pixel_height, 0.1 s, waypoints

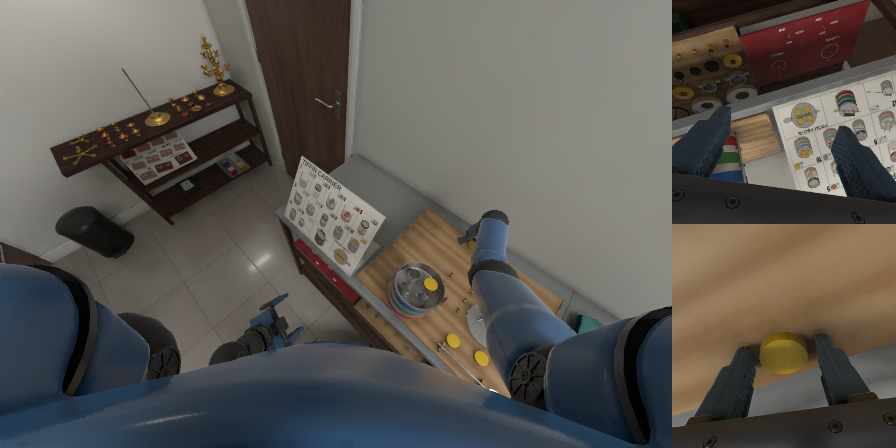R 578 844 447, 22 97 11, -46 0 89, 57. L -134 699 142, 36 74 57, -47 -38 80, 94. Base. Camera 868, 0 84 55, 100 0 0

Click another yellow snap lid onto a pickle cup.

R473244024500501501460 L289313170500499500500 B500500500
